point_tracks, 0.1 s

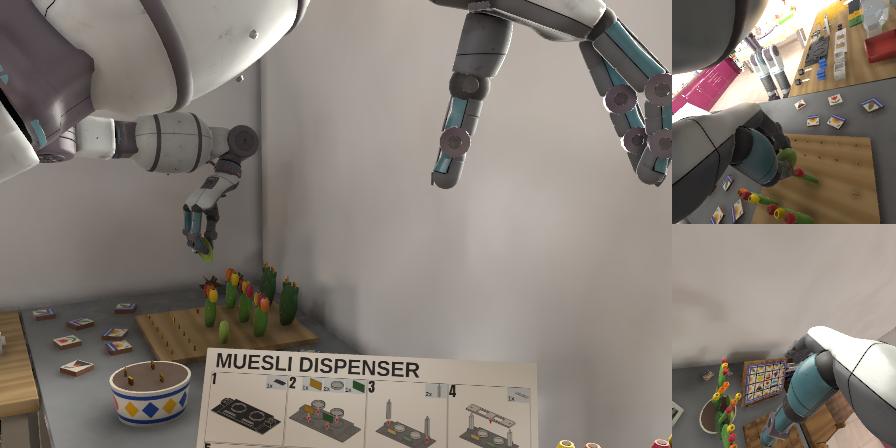R 153 -46 553, 9 98 18, 96 -3 -29, 119, tips 21 -14 152, 30 130 154, 6 130 155. L -307 48 1759, 0 97 23, 46 -20 86, 8, tips 21 -44 153, 34 -72 154, 9 -73 154. Camera 629, 1 -98 -21
0: (535.8, -8.6, 0.532)
1: (448.1, 165.6, 0.573)
2: (644.3, 154.6, 0.532)
3: (0.021, -0.014, 0.152)
4: (0.030, 0.130, 0.154)
5: (0.006, 0.130, 0.155)
10: (201.5, 193.0, 1.731)
11: (207.5, 242.1, 1.771)
12: (200.0, 244.9, 1.747)
13: (0.021, -0.044, 0.153)
14: (0.034, -0.072, 0.154)
15: (0.009, -0.073, 0.154)

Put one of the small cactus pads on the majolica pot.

0: (535.0, -8.8, 0.532)
1: (447.5, 165.5, 0.573)
2: (643.7, 154.4, 0.532)
10: (202.0, 178.3, 1.691)
11: (207.7, 229.6, 1.724)
12: (200.8, 231.1, 1.709)
13: (0.023, -0.054, 0.150)
14: (0.033, -0.067, 0.153)
15: (0.009, -0.068, 0.153)
